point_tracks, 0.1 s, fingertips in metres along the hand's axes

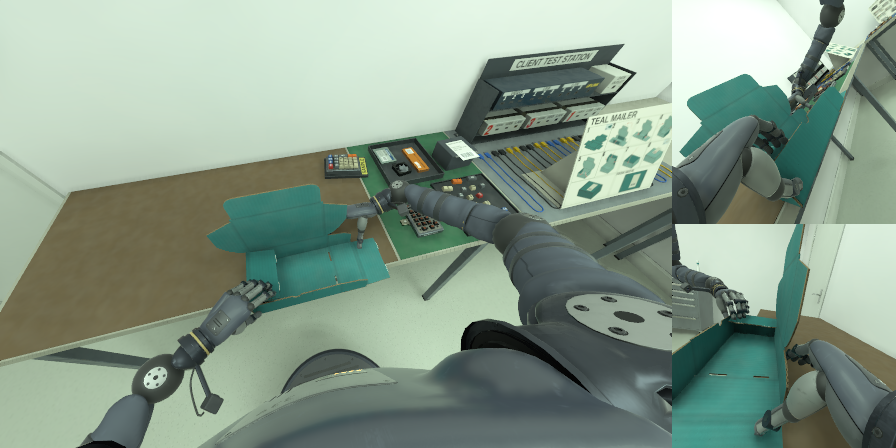R 19 45 695, -40 85 34, -91 -32 -27, 96, tips 22 -13 123, 21 99 126, 4 107 125, -13 107 122, -28 104 103. L -179 196 558, 34 2 94, -52 84 17, 56, tips 17 -10 125, 21 -80 125, 4 -83 125, -12 -78 122, -28 -80 110. Base. Head -15 54. Camera 1426, 0 -59 -81
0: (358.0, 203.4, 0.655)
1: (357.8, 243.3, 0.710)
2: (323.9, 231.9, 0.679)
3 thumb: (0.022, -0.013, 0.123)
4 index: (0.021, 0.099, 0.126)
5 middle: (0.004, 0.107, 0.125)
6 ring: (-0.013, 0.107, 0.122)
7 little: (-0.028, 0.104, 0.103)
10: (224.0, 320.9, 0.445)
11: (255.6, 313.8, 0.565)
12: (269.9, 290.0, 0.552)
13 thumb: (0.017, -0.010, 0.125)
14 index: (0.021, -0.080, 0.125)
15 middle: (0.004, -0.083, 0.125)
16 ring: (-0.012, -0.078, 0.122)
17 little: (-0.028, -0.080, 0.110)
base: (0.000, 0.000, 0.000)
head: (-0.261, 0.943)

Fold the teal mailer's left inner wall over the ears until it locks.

0: (358.9, 206.3, 0.664)
1: (356.4, 244.6, 0.720)
2: (326.2, 234.6, 0.688)
3 thumb: (-0.006, -0.010, 0.120)
4 index: (0.022, 0.094, 0.127)
5 middle: (0.004, 0.106, 0.125)
6 ring: (-0.013, 0.106, 0.122)
7 little: (-0.028, 0.105, 0.102)
10: (235.8, 323.6, 0.446)
11: (257.4, 312.9, 0.567)
12: (270.9, 291.5, 0.561)
13 thumb: (0.016, -0.015, 0.125)
14 index: (0.021, -0.073, 0.125)
15 middle: (0.004, -0.078, 0.125)
16 ring: (-0.012, -0.073, 0.122)
17 little: (-0.028, -0.076, 0.110)
